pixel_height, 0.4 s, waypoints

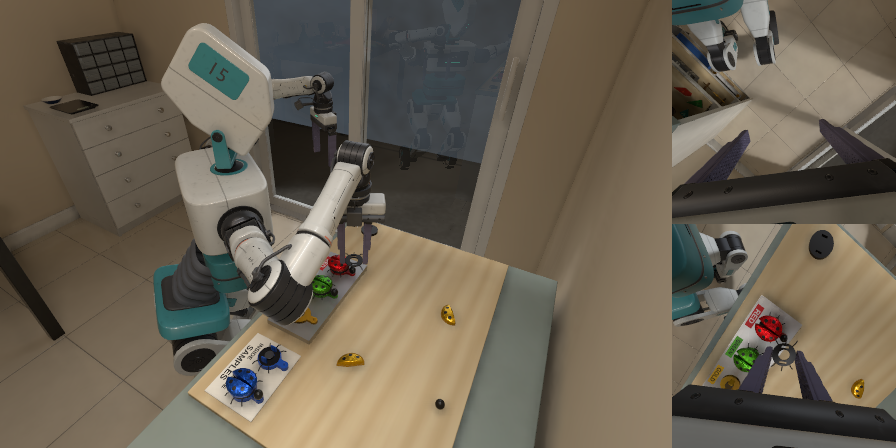R 39 574 668, 1 100 1, 100 -1 -5, 42. L -47 583 1255, 0 100 0, -42 0 91, 128. Base. Camera 672, 0 58 81, 100 1 0

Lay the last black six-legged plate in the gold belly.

R306288091500550501490 L323154089500500500500 B500500500
